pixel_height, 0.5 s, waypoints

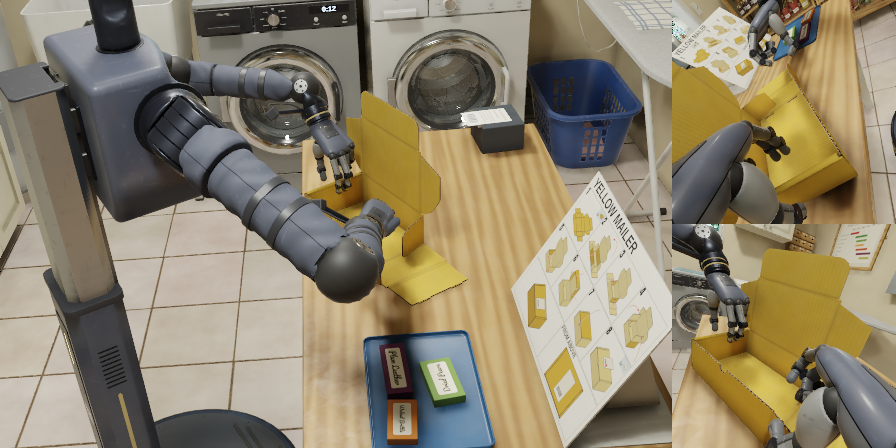R -8 981 1470, -21 83 53, 53 -36 77, 29, tips 15 16 112, 15 77 111, 6 43 73, -10 41 65, -21 39 59. L -74 998 1709, 2 100 -5, -57 5 82, 59, tips 15 -10 124, 24 -84 126, 7 -84 125, -10 -39 63, -21 -39 58. Base. Camera 1084, -4 55 84, 100 7 0

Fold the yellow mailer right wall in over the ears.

R362239088489464479504t500498497i500504499m500500501r500500501l500500501 L340185097502500502501t500501500i500500500m500499500r500500503l501500501 B500500500
